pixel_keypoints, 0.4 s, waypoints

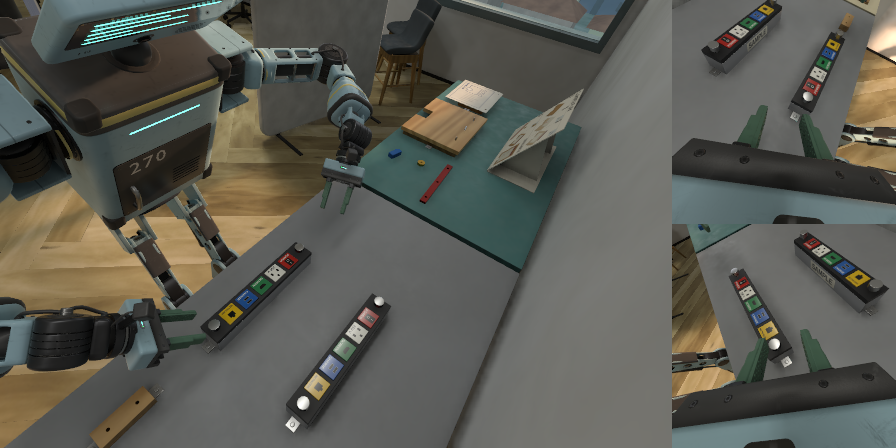R -278 200 657, 57 15 80, 54 67 -51, 45. L -7 -47 923, -29 96 -4, -95 -28 13, 45. Base. Camera 805, 10 -67 -74

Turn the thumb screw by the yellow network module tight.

done
